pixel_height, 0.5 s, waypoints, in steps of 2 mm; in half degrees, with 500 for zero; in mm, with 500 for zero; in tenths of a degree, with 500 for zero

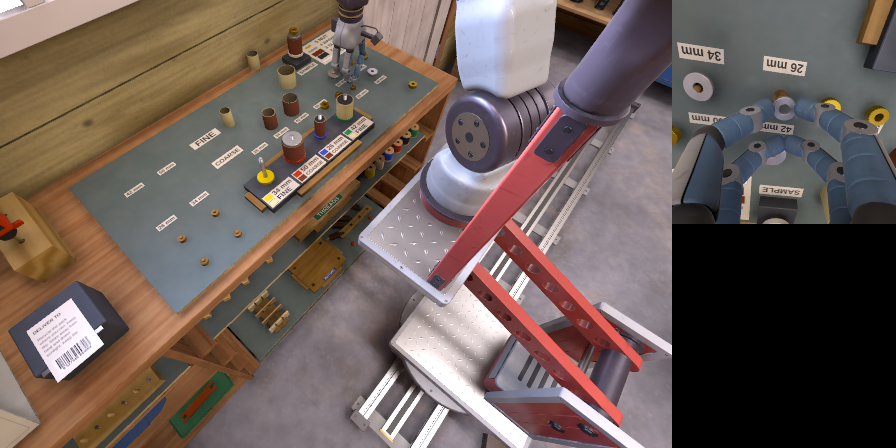R 39 566 818, 0 100 0, -53 0 -85, 16, tips 19 -15 147, 18 17 147, -18 6 143, -18 -6 143. Base. Camera 1444, 1 87 49, 100 -1 0

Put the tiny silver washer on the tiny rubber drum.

R320089476500516500485t500516493i500478491m500490495r500511495 B500500500
